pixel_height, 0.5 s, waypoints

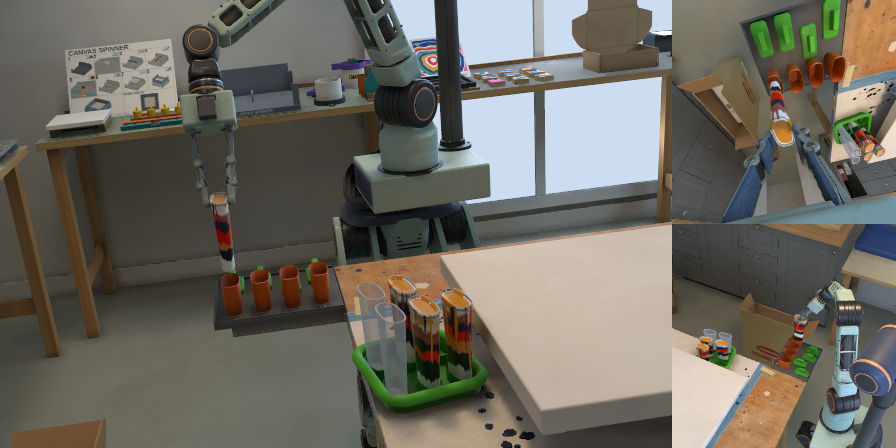R -252 407 1385, 5 87 -49, 99 0 11, 30. Base. Camera 632, -3 33 94, 100 10 0

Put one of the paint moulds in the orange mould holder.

R218204205500500500497 B500500500
